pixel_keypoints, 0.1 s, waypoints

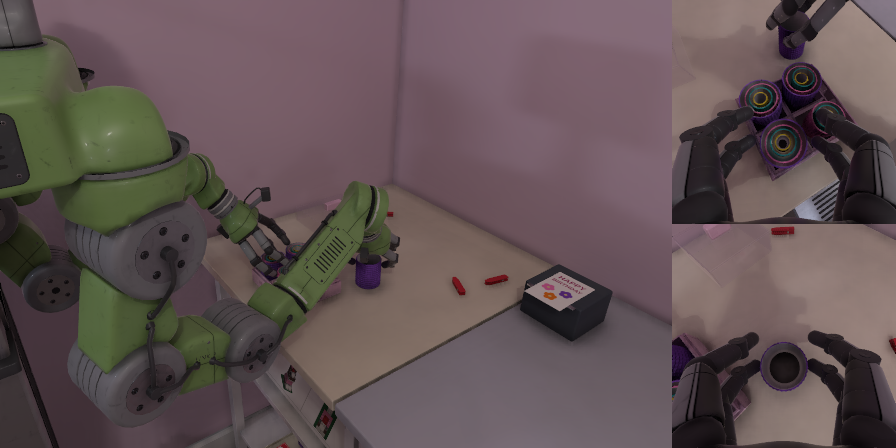R 73 66 1125, 10 38 92, 99 9 -15, 54, tips 18 -35 146, 18 35 147, -18 35 146, -18 -36 146. L -122 67 1109, 64 65 42, 9 47 -88, 69, tips 18 43 147, 18 -42 146, -18 -42 146, -18 42 147. Base. Camera 654, 1 -88 -47

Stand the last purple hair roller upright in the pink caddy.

R530513500519541499546545500t500503499i500494499m500495500r500506499 L402489500442563497442528502t500500500i500500500m500499500r500500500 B500500500
